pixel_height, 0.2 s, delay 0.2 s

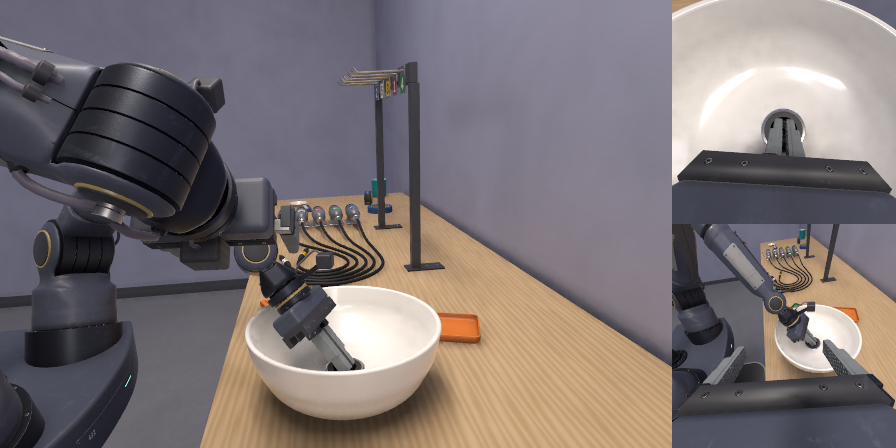R -113 121 453, 0 51 86, 100 1 -1, 110. L -6 374 637, 59 77 -22, -35 0 -94, 5. Camera 416, -1 23 97, 100 5 0

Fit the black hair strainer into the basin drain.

R234242295500500500500 L343361042500500500515
